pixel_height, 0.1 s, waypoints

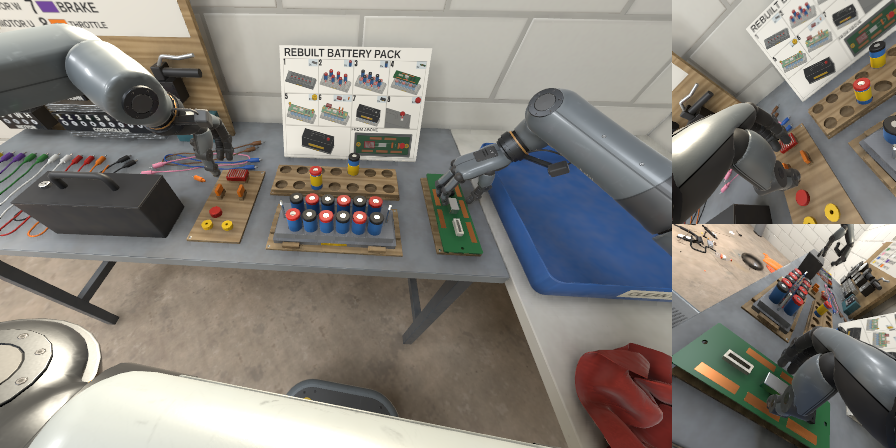R 296 432 423, 0 100 0, -100 0 7, 42, tips 17 17 124, 26 76 125, 6 76 124, -13 40 66. L -248 332 432, 0 100 -1, -6 -1 -100, 37, tips 17 -20 124, 26 -74 125, 6 -74 124, -13 -40 66. Base. Head 9 52. Camera 495, 0 78 62, 100 0 0

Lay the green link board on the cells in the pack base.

R455201049500500500501t500500500i500499500r500500500 L220161163501500500501t500500500i500500500m500500500r500500499 B500500500 E497499
